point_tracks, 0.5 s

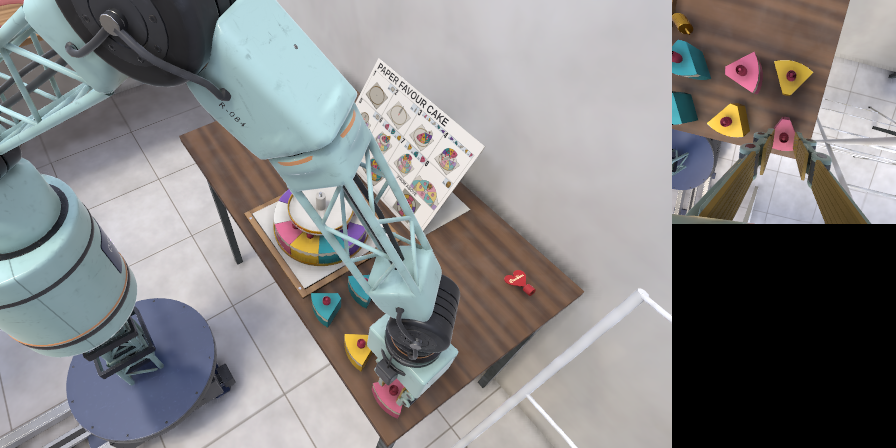R 118 320 867, 0 60 80, 65 61 -45, 38. Base. Camera 971, 0 -60 -80
0: (402.6, 364.1, 0.770)
1: (384.6, 373.4, 0.880)
2: (405.2, 396.1, 0.854)
base: (0.000, 0.000, 0.000)

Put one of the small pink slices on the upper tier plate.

0: (401.3, 366.7, 0.781)
1: (384.0, 375.7, 0.891)
2: (404.3, 398.2, 0.864)
